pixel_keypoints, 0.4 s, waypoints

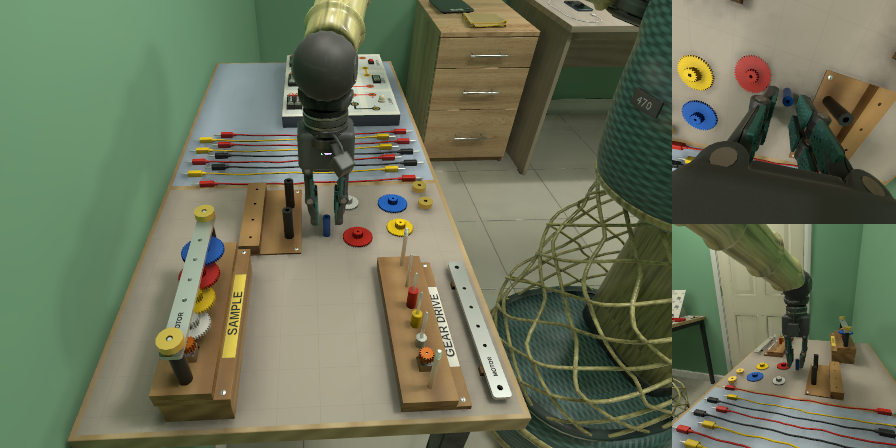R -16 -27 728, -1 77 64, -100 3 -4, 26. Camera 499, 1 -76 -65

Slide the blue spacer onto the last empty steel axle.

R489377501495473500483474501
